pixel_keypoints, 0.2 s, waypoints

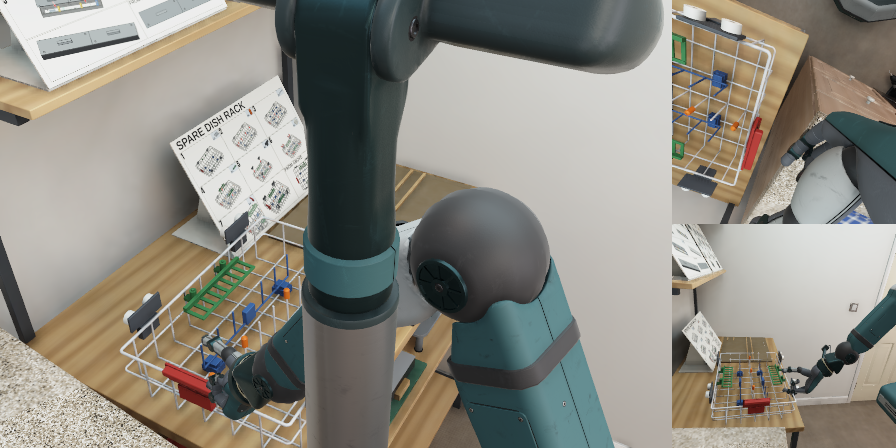R -178 202 983, -64 -31 70, 0 92 40, 40, tips 15 9 124, 15 84 125, 6 43 74. Base. Camera 998, 0 -81 -58

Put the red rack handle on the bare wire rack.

R426765482378678485380727483t500500500i500501500m500500500 B500500500
